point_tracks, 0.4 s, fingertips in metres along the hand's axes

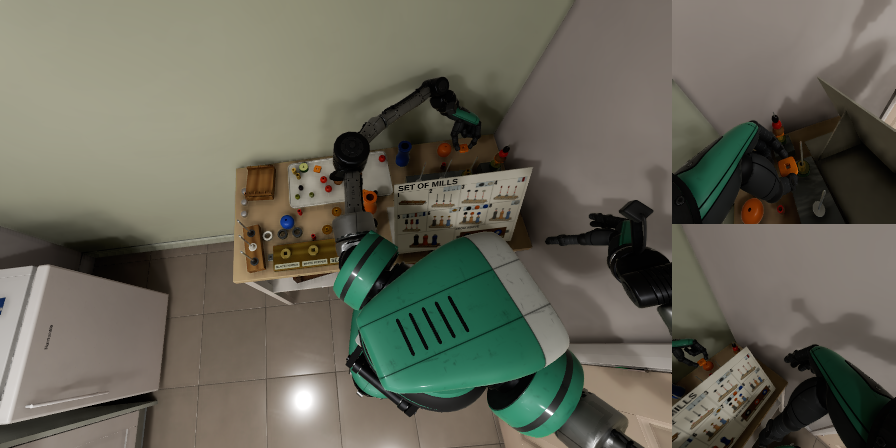R 488 12 628, -24 -10 96, 91 -37 19, 96, tips 15 -12 123, 21 106 124, 4 106 125, -13 107 122, -28 104 102. L 416 -253 995, 14 74 65, -99 13 7, 13, tips 16 -27 124, 15 -66 125, 6 -44 68, -10 -41 61, -22 -40 55. Base. Camera 1070, -9 -36 -93
0: (645.5, 237.3, 0.512)
1: (551.9, 239.7, 0.617)
2: (595.0, 218.4, 0.639)
3 thumb: (0.015, -0.012, 0.123)
4 index: (0.021, 0.106, 0.124)
5 middle: (0.004, 0.106, 0.125)
6 ring: (-0.013, 0.107, 0.122)
7 little: (-0.028, 0.104, 0.102)
10: (468.6, 108.4, 0.917)
11: (458.0, 145.7, 0.996)
12: (468.5, 144.2, 0.994)
13 thumb: (0.016, -0.027, 0.124)
14 index: (0.015, -0.066, 0.125)
15 middle: (0.006, -0.044, 0.068)
16 ring: (-0.010, -0.041, 0.061)
17 little: (-0.022, -0.040, 0.055)
base: (0.000, 0.000, 0.000)

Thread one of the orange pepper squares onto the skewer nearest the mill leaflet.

0: (645.4, 237.3, 0.512)
1: (551.9, 239.7, 0.617)
2: (594.9, 218.4, 0.639)
10: (486.2, 107.2, 0.895)
11: (472.9, 145.2, 0.975)
12: (482.4, 144.5, 0.973)
13 thumb: (0.016, -0.029, 0.124)
14 index: (0.015, -0.064, 0.124)
16 ring: (-0.010, -0.041, 0.060)
17 little: (-0.021, -0.040, 0.055)
